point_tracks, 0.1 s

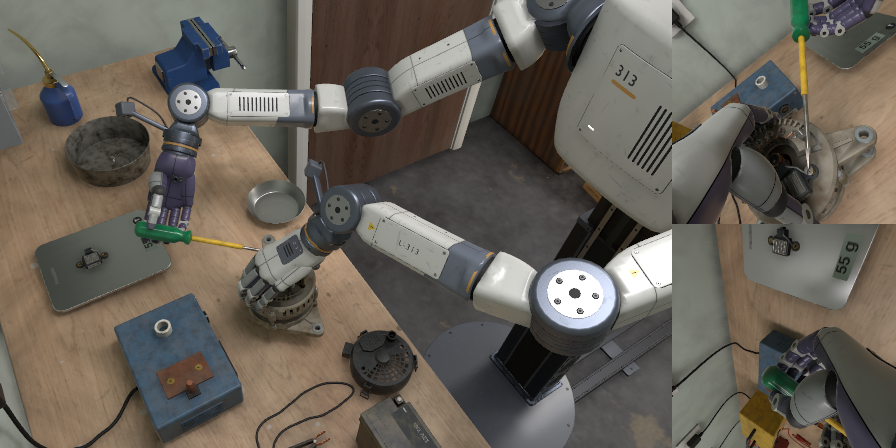R -304 7 926, -1 78 -63, -33 59 74, 19, tips 15 33 123, 22 67 125, 5 66 125, -13 65 123, -28 64 109. L -99 95 961, -10 52 85, 92 -27 28, 96, tips 19 23 119, 23 -105 124, 4 -105 126, -12 -102 123, -27 -96 107. Base. Camera 914, 6 -64 -77
0: (164.9, 174.5, 1.001)
1: (151.2, 220.3, 0.912)
2: (149.2, 234.2, 0.941)
3: (0.015, 0.033, 0.123)
4: (0.022, 0.067, 0.125)
5: (0.005, 0.066, 0.125)
6: (-0.013, 0.065, 0.123)
7: (-0.028, 0.064, 0.109)
10: (277.9, 244.1, 0.859)
11: (308.4, 268.8, 0.977)
12: (243.8, 289.2, 0.944)
13: (0.019, 0.023, 0.119)
14: (0.023, -0.105, 0.124)
15: (0.004, -0.105, 0.126)
16: (-0.012, -0.102, 0.123)
17: (-0.027, -0.096, 0.107)
base: (0.000, 0.000, 0.000)

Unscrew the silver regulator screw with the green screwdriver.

0: (161.1, 175.6, 0.994)
1: (148.7, 224.5, 0.910)
2: (147.3, 233.3, 0.928)
3: (0.012, 0.056, 0.113)
4: (0.021, 0.053, 0.121)
5: (0.005, 0.057, 0.121)
6: (-0.013, 0.062, 0.122)
10: (279.2, 247.4, 0.866)
11: (308.6, 272.1, 0.983)
12: (244.4, 292.1, 0.950)
13: (0.014, -0.020, 0.125)
14: (0.020, -0.066, 0.127)
15: (0.006, -0.078, 0.126)
16: (-0.011, -0.093, 0.125)
